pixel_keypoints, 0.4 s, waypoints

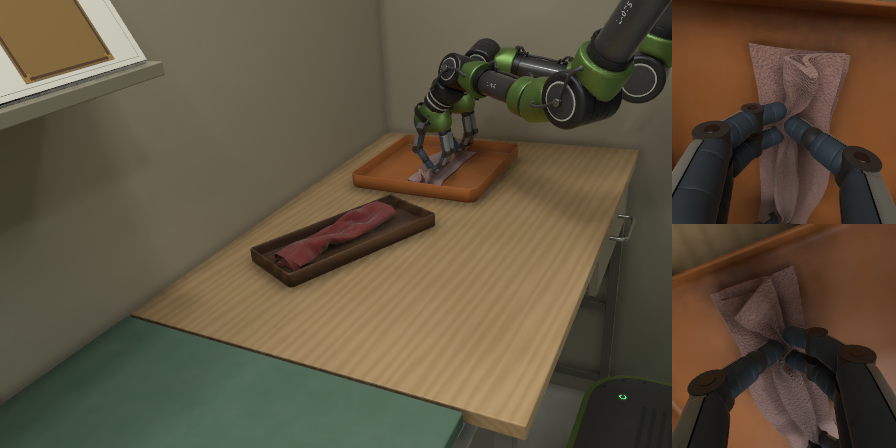R 313 -203 1650, 10 90 42, 71 24 -66, 0, tips 0 -9 145, 12 7 147, -12 7 147. L 234 -139 1537, 9 90 42, -84 -16 52, 0, tips 0 9 144, 12 -7 146, -12 -6 146. Base. Camera 593, -10 -90 -42

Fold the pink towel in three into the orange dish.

R623316499620384500627385500t500526484i500479489m500479489 L598343499595416500605417498t500475486i500520490m500518491 B500501500
